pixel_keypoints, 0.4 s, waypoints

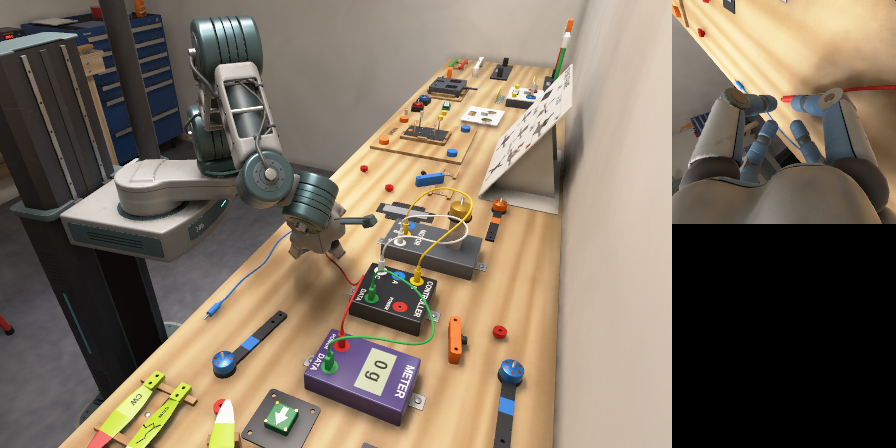R -36 24 909, 1 22 98, -72 68 -15, 32, tips 0 -26 157, 26 0 157, 0 26 158, -25 0 157. Base. Camera 570, 1 -84 -55

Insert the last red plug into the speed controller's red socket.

R498501545489507538480529534t500505498i491500496m500490496r509500496 B500500500
